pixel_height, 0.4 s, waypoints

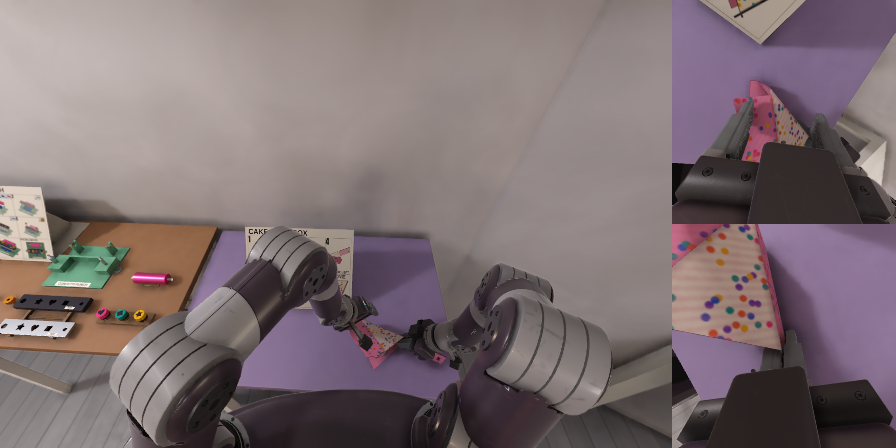R 196 860 326, -50 83 25, 46 1 89, 6. L 73 769 359, 39 87 30, 83 -47 29, 71. Base. Camera 884, 0 73 69, 100 0 0

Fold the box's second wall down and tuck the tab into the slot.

R400341020500500500494 L357318099497509470501 B500500500
